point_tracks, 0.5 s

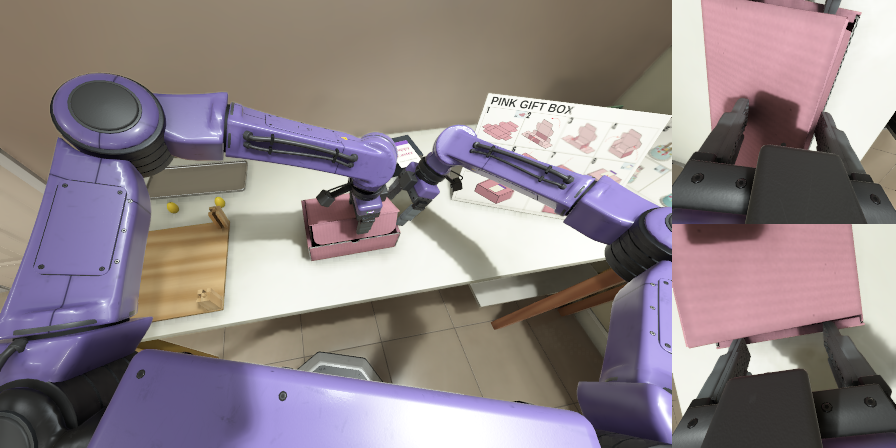R 160 -44 672, -43 57 70, -19 -82 54, 80. L 56 -23 611, -3 41 91, 19 90 -40, 73. Base. Head 7 56. Camera 618, 0 -56 -83
0: (424.5, 175.6, 0.588)
1: (400.4, 222.0, 0.645)
2: (388.6, 192.9, 0.700)
10: (364.6, 187.2, 0.502)
11: (362.1, 230.9, 0.593)
12: (353.6, 197.4, 0.630)
base: (0.000, 0.000, 0.000)
head: (0.125, 0.984)

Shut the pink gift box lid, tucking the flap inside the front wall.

0: (422.9, 178.4, 0.596)
1: (399.7, 224.1, 0.654)
2: (388.1, 195.3, 0.708)
10: (364.5, 193.2, 0.510)
11: (361.3, 232.6, 0.607)
12: (353.3, 198.8, 0.638)
